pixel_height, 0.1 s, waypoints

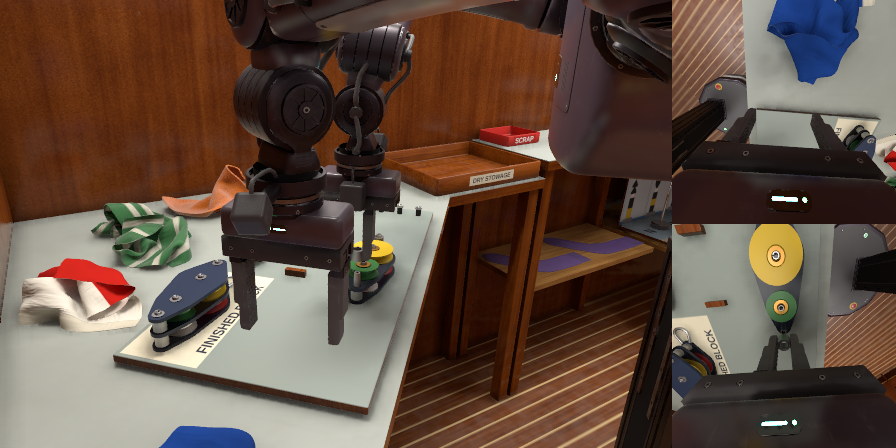R 33 313 681, 0 100 0, 96 0 -29, 17. L -43 269 420, 0 100 0, -96 0 28, 79. Base. Camera 416, 0 37 93, 100 0 0

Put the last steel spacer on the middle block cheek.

R357264077500500501491 L290320147499501500500 B500500500
